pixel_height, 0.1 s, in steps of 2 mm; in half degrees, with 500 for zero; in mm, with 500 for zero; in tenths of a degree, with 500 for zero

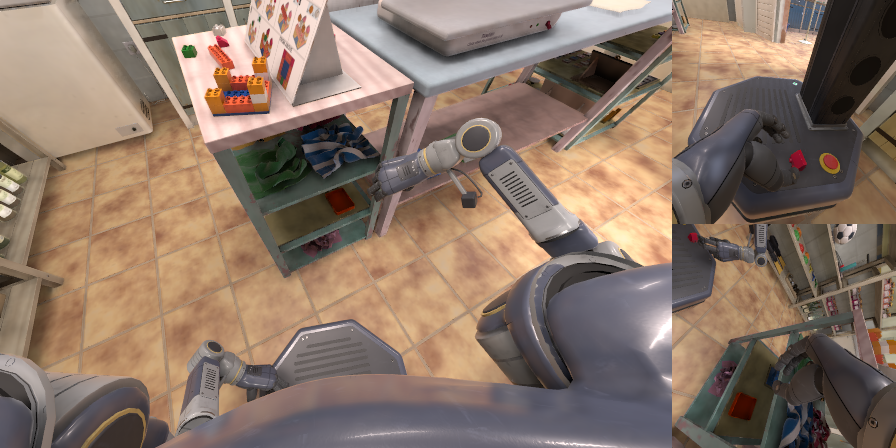R 124 453 384, -14 90 41, -94 0 -33, 14, tips 15 32 124, 24 61 126, 6 61 125, -10 40 66, -22 39 59. L -186 831 -90, 23 70 -67, -95 0 -32, 48, tips 15 -15 124, 23 -78 125, 6 -78 125, -10 -40 66, -21 -39 60. Base. Camera 1156, 0 84 54, 100 0 0

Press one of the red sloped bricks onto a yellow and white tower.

R383192351500500500501t500500500i500500500m500500500r500500500l500501499 L272408155500500500494t500498500i500502500m500502500r500501500l500499500
